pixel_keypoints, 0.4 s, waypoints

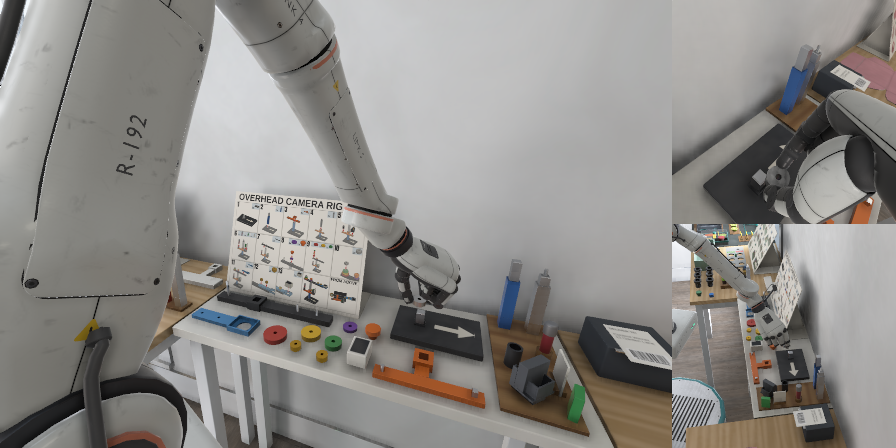R 193 167 687, 1 79 61, 100 1 -2, 12, tips 22 43 177, 22 89 178, 9 63 90, -14 60 80, -31 59 72. Camera 481, 1 -95 -31

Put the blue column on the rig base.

R616581395604639408613641399t501515496i502485496m500501499r500501499l501500500
